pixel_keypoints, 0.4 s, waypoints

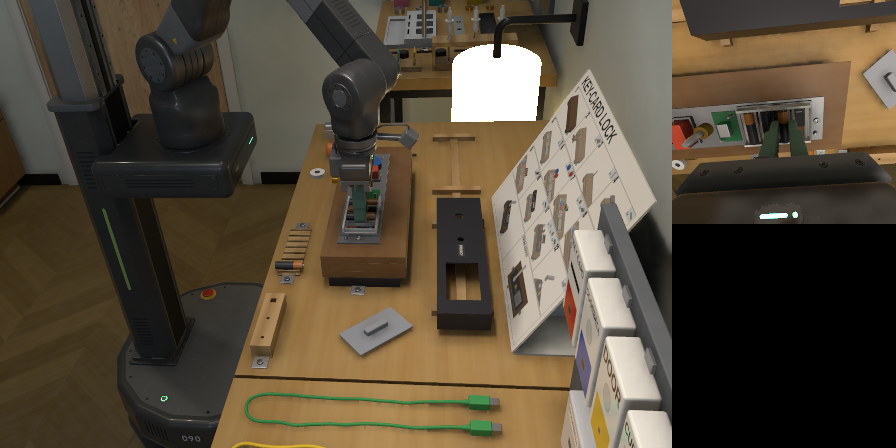R 43 -22 1148, 8 82 56, -12 57 -82, 13. Camera 721, -8 -82 -56

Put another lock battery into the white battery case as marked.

R520390501524471504523491497
